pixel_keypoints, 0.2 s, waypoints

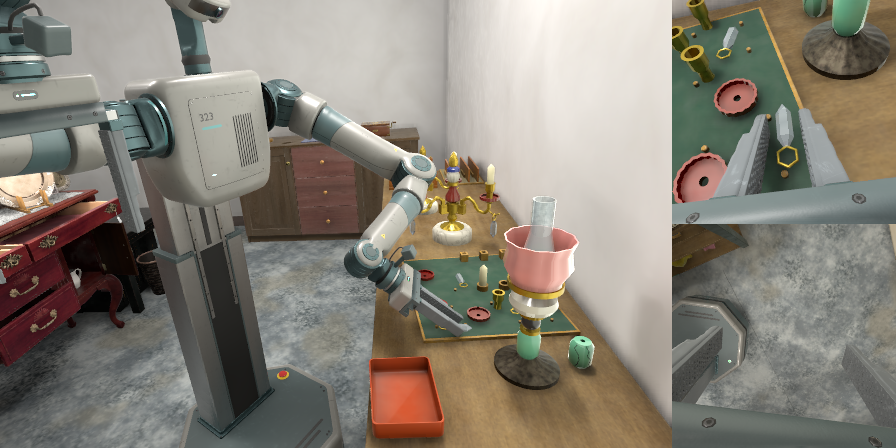R -284 20 429, 9 92 37, -61 34 -72, 128. L 273 226 903, 82 57 5, -21 38 -90, 33. Base. Camera 594, -9 -92 -37

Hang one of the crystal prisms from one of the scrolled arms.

R195358500302492500153571500 L576603501619651517619643485 B500500500
